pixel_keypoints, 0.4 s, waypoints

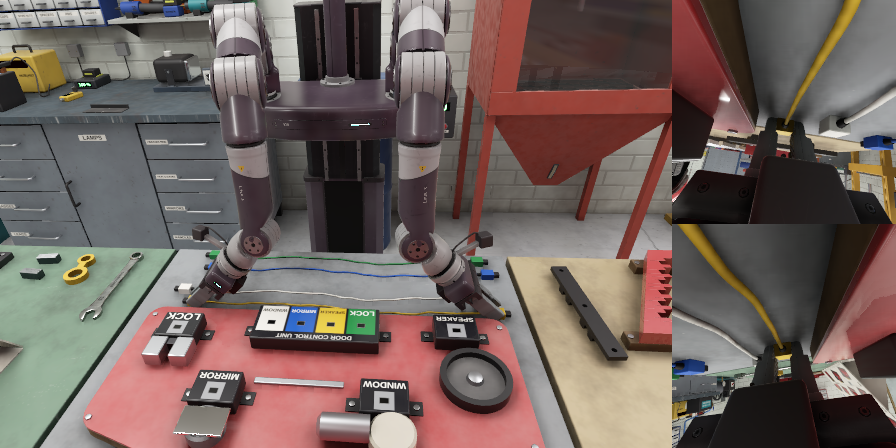R -294 155 916, -67 59 45, -11 51 -85, 19. L 307 166 845, 74 61 28, 11 -52 84, 19. Base. Camera 618, -5 -85 -52

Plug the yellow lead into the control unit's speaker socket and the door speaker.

R387509424376569437370576455 L628514427652582438657590453
